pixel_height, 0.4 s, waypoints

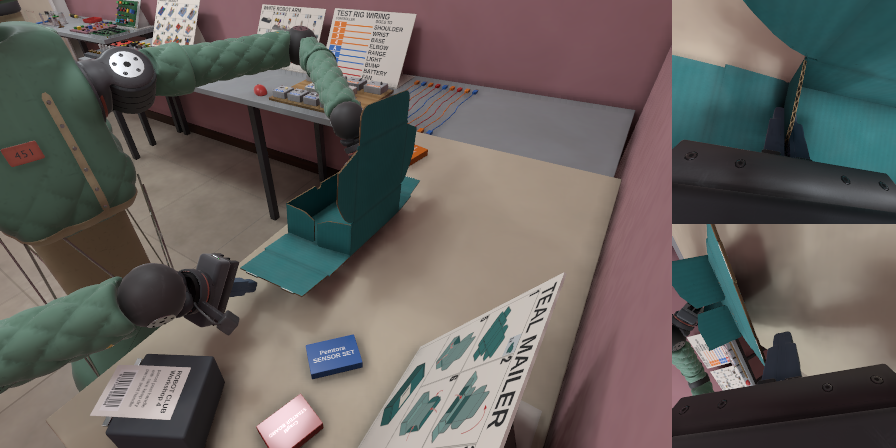R -196 538 504, 41 64 65, -34 77 -54, 0. L 78 568 802, 35 84 -41, -53 -18 -83, 3. Base. Camera 586, -4 62 78, 100 6 0

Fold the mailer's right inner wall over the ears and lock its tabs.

R262255083494500504500 L380201015511500492497 B500500500
